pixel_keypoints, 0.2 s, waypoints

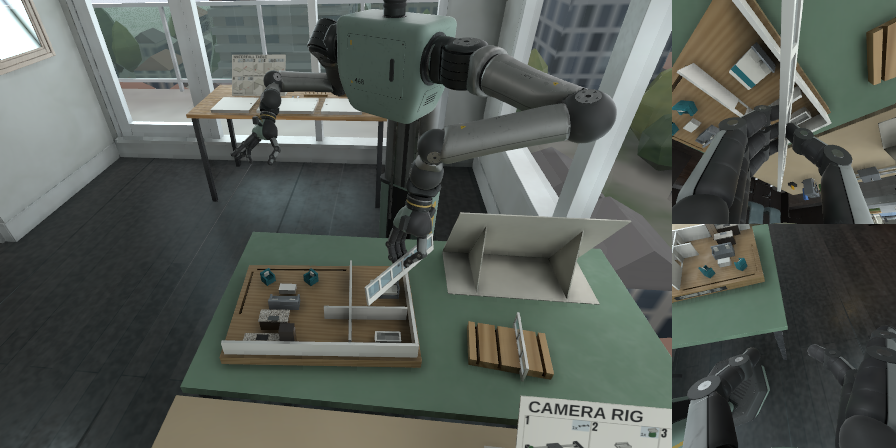R -273 -232 1422, -14 98 -14, -98 -11 19, 56, tips 0 -37 145, 23 98 133, 0 36 147, -23 100 132. L 174 92 994, -14 90 42, 70 39 -60, 0, tips 0 8 144, 23 -5 146, 0 -6 146, -23 -6 146. Base. Camera 868, -3 -81 -59

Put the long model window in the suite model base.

R430357500435405499414402501t500499500i500504496m500501500r500505496 L557478521550543519545538521t500483491i500509496m500510496r500510496 B500500500
